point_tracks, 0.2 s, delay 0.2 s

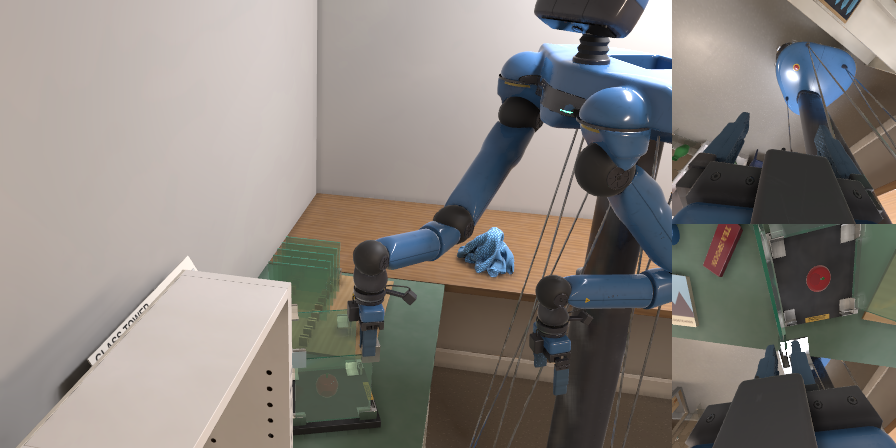R 71 274 1470, -1 91 41, -14 -40 90, 22. L 495 350 1522, 10 90 42, -14 -40 91, 94. Base. Camera 1060, 2 -92 -40
0: (368.3, 299.2, 1.421)
1: (368.3, 351.1, 1.451)
2: (364.9, 340.5, 1.489)
10: (550.7, 330.7, 1.472)
11: (538.5, 359.6, 1.574)
12: (559.8, 389.6, 1.470)
base: (0.000, 0.000, 0.000)

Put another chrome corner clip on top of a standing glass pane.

0: (368.1, 288.1, 1.412)
1: (367.8, 340.7, 1.441)
2: (364.2, 330.3, 1.479)
10: (550.7, 330.8, 1.472)
11: (538.5, 359.6, 1.574)
12: (559.7, 389.6, 1.470)
